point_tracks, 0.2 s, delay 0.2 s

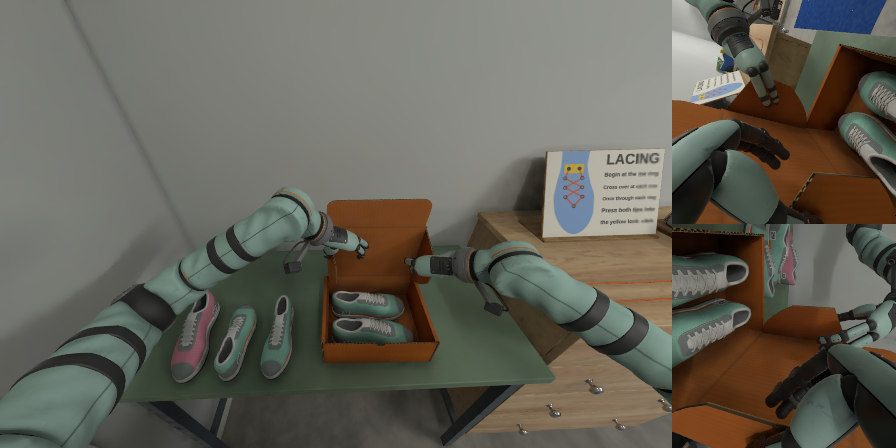R 192 96 532, 1 8 100, -100 -3 1, 28, tips 12 4 104, 18 45 106, 3 44 106. L 19 73 524, 1 47 88, -100 5 -2, 59, tips 13 -4 105, 18 -75 105, 3 -75 106. Base. Camera 1403, -1 -81 -58
0: (438.2, 270.1, 0.413)
1: (425.6, 263.7, 0.532)
2: (405.5, 263.1, 0.533)
3: (0.012, 0.004, 0.104)
4: (0.018, 0.045, 0.106)
5: (0.003, 0.044, 0.106)
10: (344.7, 231.7, 0.418)
11: (326.3, 255.0, 0.523)
12: (359.8, 253.1, 0.525)
13: (0.013, -0.004, 0.105)
14: (0.018, -0.075, 0.105)
15: (0.003, -0.075, 0.106)
base: (0.000, 0.000, 0.000)

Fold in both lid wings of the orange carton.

0: (438.9, 269.9, 0.413)
1: (420.4, 263.3, 0.532)
2: (411.9, 263.1, 0.533)
3: (0.016, 0.047, 0.094)
4: (0.016, 0.024, 0.093)
5: (0.004, 0.034, 0.099)
10: (345.0, 231.9, 0.418)
11: (329.8, 254.9, 0.523)
12: (356.7, 253.4, 0.525)
13: (0.015, -0.008, 0.105)
14: (0.017, -0.075, 0.105)
15: (0.003, -0.075, 0.105)
